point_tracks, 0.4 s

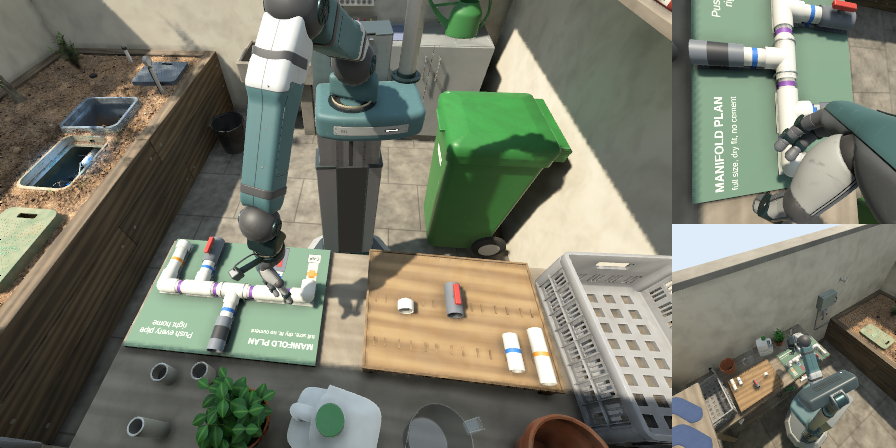R -125 168 729, 40 85 34, -50 -11 86, 50, tips 15 14 124, 24 79 125, 6 79 125. Base. Camera 1732, -2 -61 -79
0: (257.6, 252.2, 0.688)
1: (287.7, 298.0, 0.699)
2: (277.3, 289.0, 0.759)
3: (0.015, 0.014, 0.124)
4: (0.024, 0.079, 0.125)
5: (0.006, 0.079, 0.125)
base: (0.000, 0.000, 0.000)

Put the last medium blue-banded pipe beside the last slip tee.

0: (257.9, 252.2, 0.688)
1: (288.0, 298.0, 0.699)
2: (277.6, 289.0, 0.759)
4: (0.024, 0.080, 0.125)
base: (-0.017, -0.001, 0.083)
